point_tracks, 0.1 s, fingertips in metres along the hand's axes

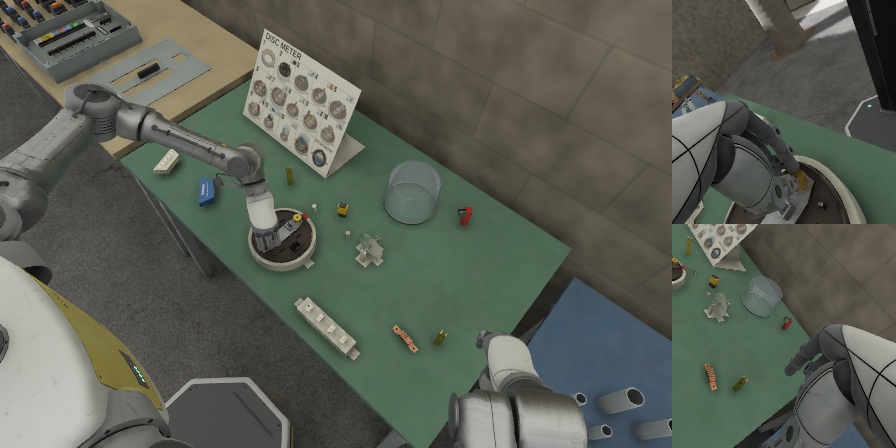R 247 252 708, -1 54 84, 23 -82 52, 54, tips 11 2 134, 16 99 135, 7 47 80, -11 43 71. L -192 48 1119, 2 59 81, -33 -76 56, 0, tips 17 -42 131, 27 -61 134, 6 -56 133, -11 -59 131. Base. Camera 1044, 1 -54 -84
0: (503.9, 350.7, 0.607)
1: (478.1, 392.3, 0.689)
2: (480.0, 348.7, 0.728)
3 thumb: (0.011, 0.002, 0.134)
4 index: (0.016, 0.099, 0.135)
5 middle: (0.007, 0.047, 0.080)
6 ring: (-0.011, 0.043, 0.071)
10: (256.4, 213.9, 1.022)
11: (263.2, 237.9, 1.124)
12: (265.0, 243.7, 1.113)
13 thumb: (0.017, -0.042, 0.131)
14 index: (0.027, -0.061, 0.134)
15 middle: (0.006, -0.056, 0.133)
16 ring: (-0.011, -0.059, 0.131)
base: (0.000, 0.000, 0.000)

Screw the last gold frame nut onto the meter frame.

0: (503.7, 349.7, 0.608)
1: (478.0, 391.6, 0.690)
2: (479.9, 347.9, 0.729)
6 ring: (-0.011, 0.043, 0.070)
10: (256.7, 217.3, 1.034)
11: (263.5, 240.4, 1.137)
12: (264.1, 246.4, 1.125)
13 thumb: (0.021, -0.075, 0.114)
14 index: (0.022, -0.042, 0.125)
15 middle: (0.006, -0.051, 0.129)
base: (0.000, 0.000, 0.001)
